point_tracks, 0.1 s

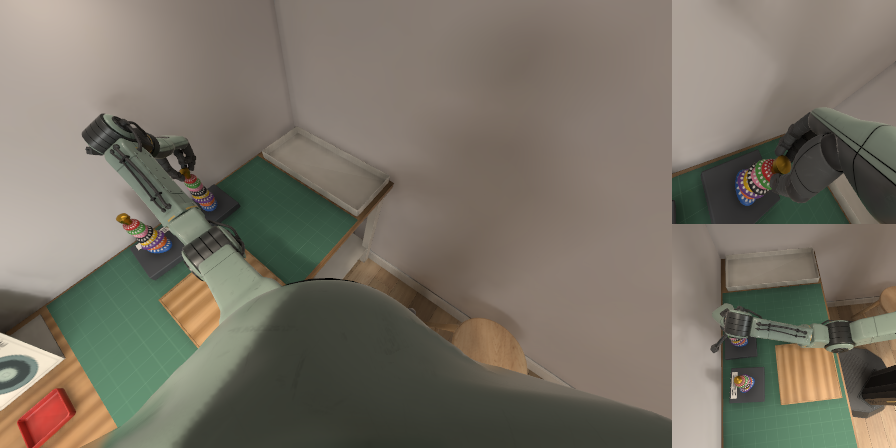R -493 -172 778, 1 53 85, 8 -84 53, 28, tips 19 31 148, 31 78 150, 8 78 150, -13 49 69. Base. Camera 780, 0 -54 -84
0: (159.7, 139.2, 0.677)
1: (179.6, 175.4, 0.766)
2: (185.8, 164.6, 0.791)
3: (0.019, 0.031, 0.148)
4: (0.031, 0.078, 0.150)
5: (0.008, 0.078, 0.150)
6: (-0.013, 0.049, 0.069)
base: (0.000, 0.000, 0.000)

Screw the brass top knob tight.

0: (160.2, 139.0, 0.677)
1: (182.1, 175.2, 0.766)
2: (183.4, 164.4, 0.792)
4: (0.031, 0.081, 0.150)
5: (0.008, 0.080, 0.150)
6: (-0.013, 0.049, 0.073)
